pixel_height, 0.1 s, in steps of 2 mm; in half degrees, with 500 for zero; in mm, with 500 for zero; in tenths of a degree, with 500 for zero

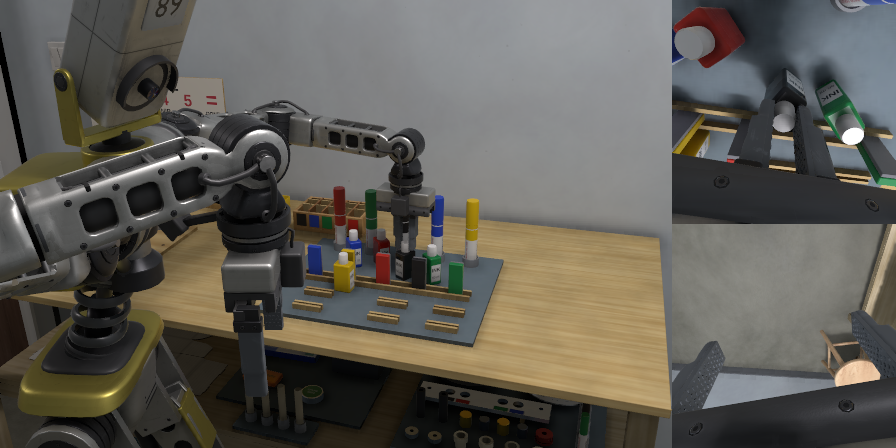R -86 397 629, 0 100 0, 6 0 100, 110. L 122 616 1363, 0 100 0, 91 0 -42, 18. Base. Camera 1524, -1 38 92, 100 4 0

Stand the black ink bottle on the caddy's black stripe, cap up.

L405241456500500500492 B500500500
